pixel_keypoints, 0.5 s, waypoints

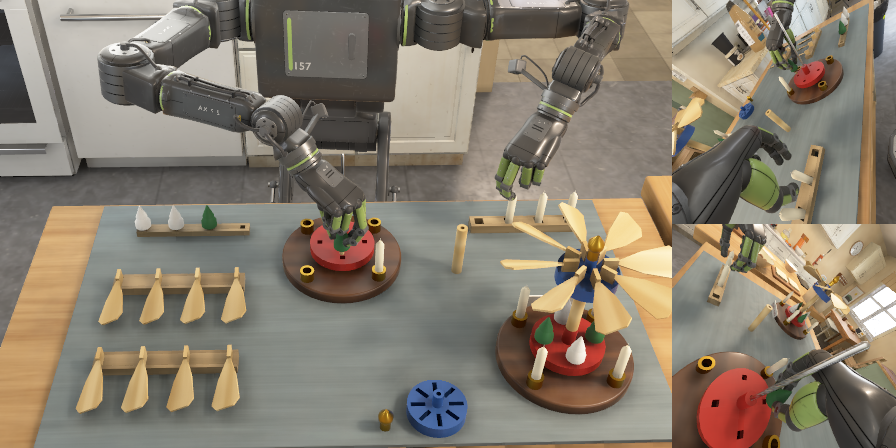R 11 17 1346, 2 82 57, 88 26 -41, 13, tips 14 31 124, 24 58 125, 6 60 125, -10 43 56, -22 41 51. L 319 -69 1438, -1 75 66, 68 -48 55, 32, tips 15 -23 124, 24 -70 125, 6 -71 125, -10 -40 66, -21 -40 59. Base. Camera 1008, 0 -75 -66

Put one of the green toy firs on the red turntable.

R505429505501517504511523507t501509498i499494498m500495498r500500500l501500500 L688357500686430501668452499t500500500r500500499l499500500 B500500500
